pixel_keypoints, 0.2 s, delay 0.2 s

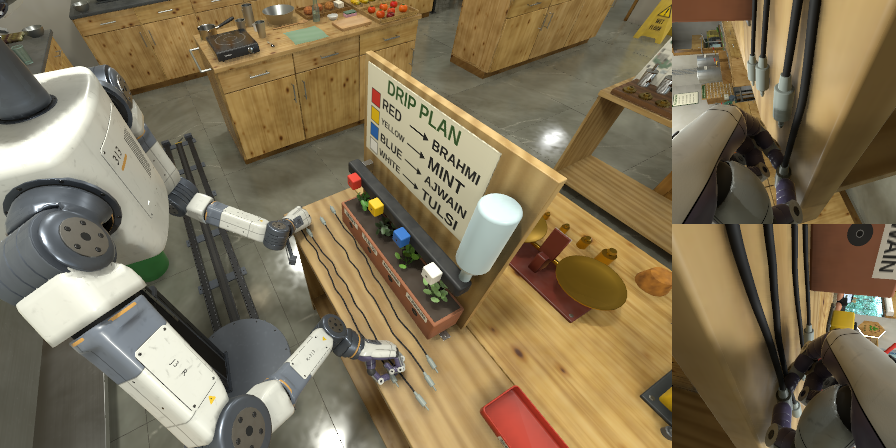R 147 399 805, 41 91 6, 87 -41 27, 2, tips 18 35 106, 19 59 108, 6 44 73, -10 40 65, -21 39 58. L -150 -11 1165, -33 -9 94, -87 41 -27, 2, tips 17 -34 106, 18 -59 108, 6 -44 73, -10 -40 66, -21 -39 59. Base. Camera 885, -5 -64 -77

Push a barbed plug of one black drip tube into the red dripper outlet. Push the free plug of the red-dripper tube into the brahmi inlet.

R537668502553733502557728500t502516491i503483489m500500496r500500496l501500496 L467499501457496502460494500t502484491i504517490m500500496r500500495l501499495 B500500500
